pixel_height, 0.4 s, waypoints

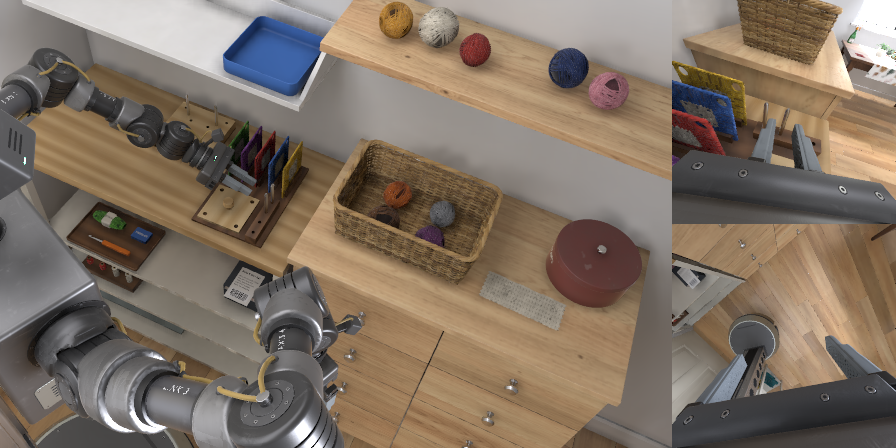R 41 1077 479, 0 100 0, 69 0 -73, 110. L -98 1301 1097, 86 44 -25, -28 1 -96, 24. Base. Camera 1415, 7 79 60, 100 -9 0

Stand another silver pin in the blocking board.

R300381338 L251188111 B500500500
